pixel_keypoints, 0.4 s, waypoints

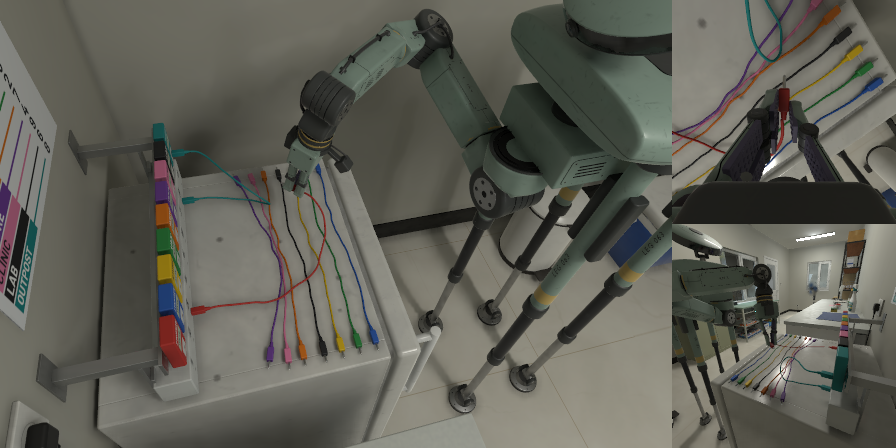R -81 -84 967, -28 50 82, 42 -70 58, 11. Base. Camera 821, 5 -62 -78

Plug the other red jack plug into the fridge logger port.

R495455374475525379475512375 B500500500
